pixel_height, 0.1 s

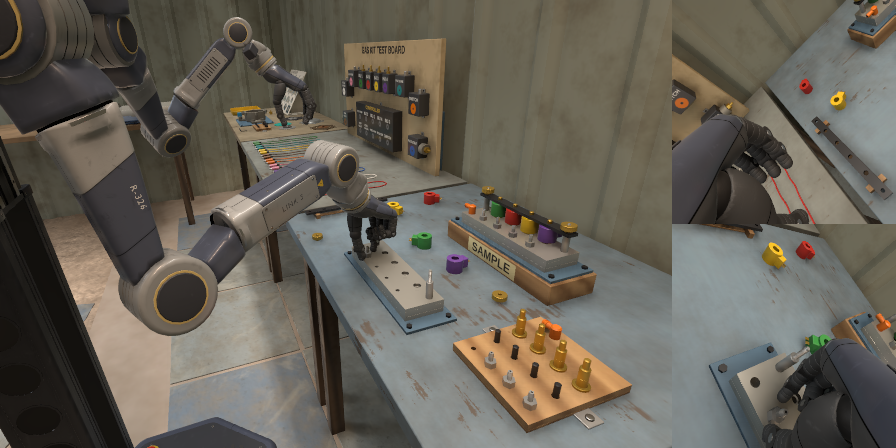R 43 379 715, 0 100 0, 63 0 78, 12, tips 15 28 125, 15 66 125, 7 43 73, -10 41 66, -21 40 59. L -115 174 1055, 0 100 0, -99 0 -15, 39, tips 15 -20 124, 21 -75 125, 4 -74 125, -12 -75 122, -27 -77 109. Base. Camera 425, -2 41 91, 100 5 0

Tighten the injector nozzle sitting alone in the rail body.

R367249044500446500499t500499500i500498500m500500501r500500500l500499501 L294119251500500500500t500500500i500500500m500500500l500500500 B500500500
